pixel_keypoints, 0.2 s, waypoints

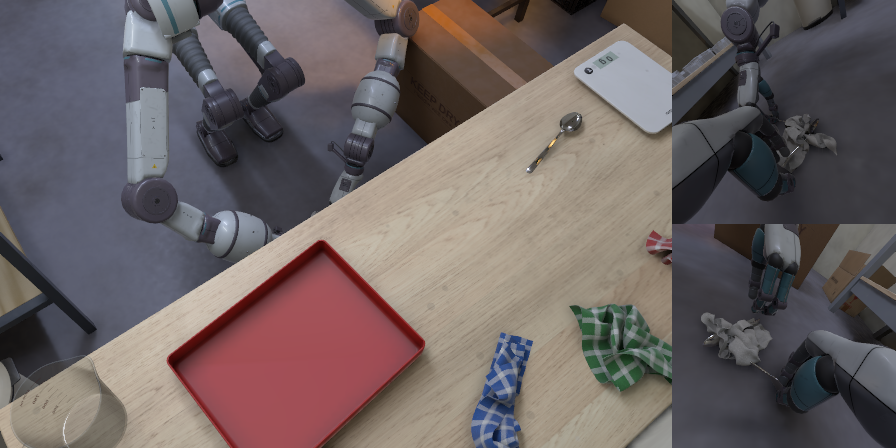R -46 131 1966, 0 50 87, 92 -35 19, 0, tips 21 48 153, 29 69 153, 7 65 153. L 16 -47 2021, 1 50 87, 34 -81 47, 30, tips 21 -33 153, 30 -83 155, 6 -83 155. Base. Camera 1790, 0 -50 -87

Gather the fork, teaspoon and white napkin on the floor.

R485532500483558500488555500t502521492i500490496m500491495 L504450500506468501500489499t500500500i500500500m500500499 B500500500
